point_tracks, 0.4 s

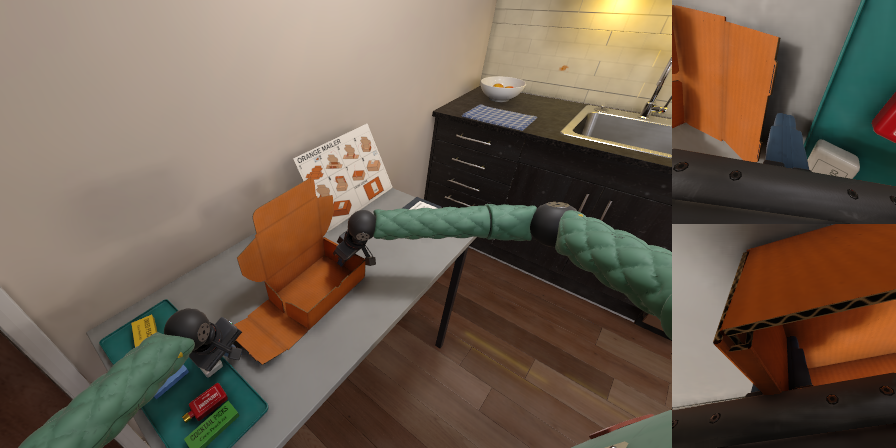R 23 123 1144, -26 58 77, -65 48 -58, 9. L -259 333 882, 25 54 81, -60 74 -31, 0. Base. Camera 816, -4 -79 -61
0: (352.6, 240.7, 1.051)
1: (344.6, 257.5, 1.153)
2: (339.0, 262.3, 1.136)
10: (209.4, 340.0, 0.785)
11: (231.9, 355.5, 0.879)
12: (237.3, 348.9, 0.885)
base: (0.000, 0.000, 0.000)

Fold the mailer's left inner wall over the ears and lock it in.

0: (353.5, 242.6, 1.054)
1: (343.9, 259.3, 1.154)
2: (340.1, 262.5, 1.142)
10: (210.7, 342.5, 0.791)
11: (232.8, 357.5, 0.885)
12: (238.1, 350.9, 0.891)
base: (0.000, 0.000, 0.001)
